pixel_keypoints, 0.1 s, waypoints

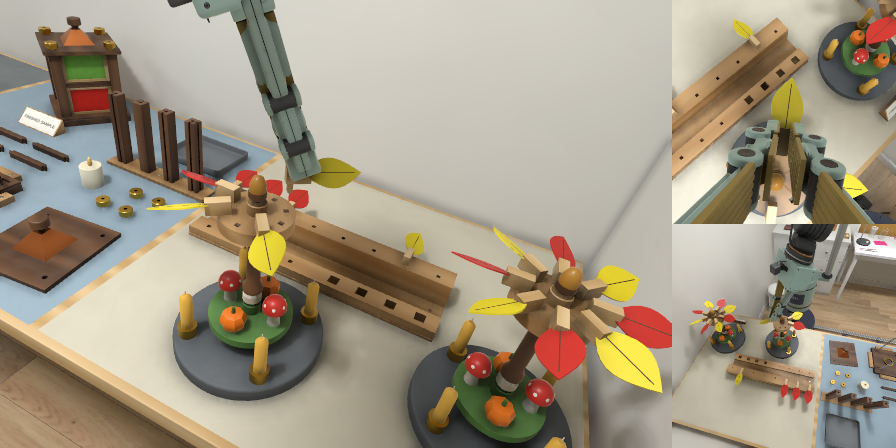R -40 -76 472, 22 73 64, 25 59 -76, 11. Camera 512, 15 -80 -58

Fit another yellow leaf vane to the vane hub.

R424260528458410515462424534
